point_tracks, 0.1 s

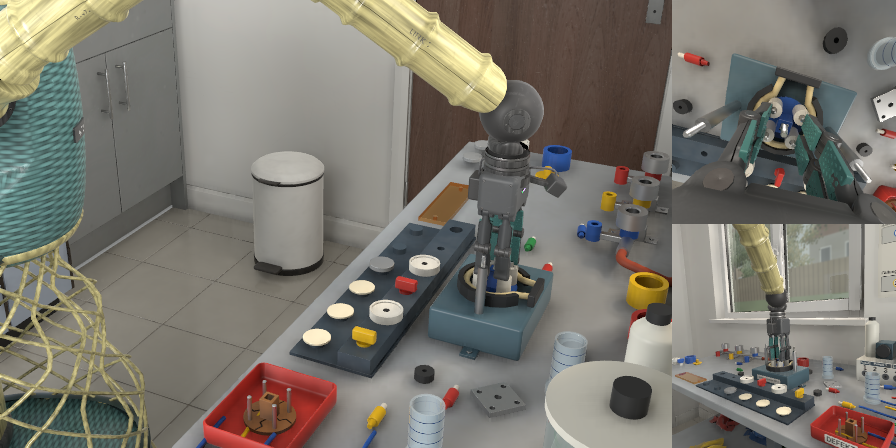R 241 51 1340, 0 89 45, -44 40 -80, 42. Camera 747, 1 -90 -45
0: (503.5, 183.9, 1.286)
1: (502.6, 248.5, 1.365)
2: (490.5, 266.5, 1.315)

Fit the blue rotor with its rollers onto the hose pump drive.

0: (502.7, 185.2, 1.287)
1: (501.4, 250.4, 1.364)
2: (490.4, 266.8, 1.319)
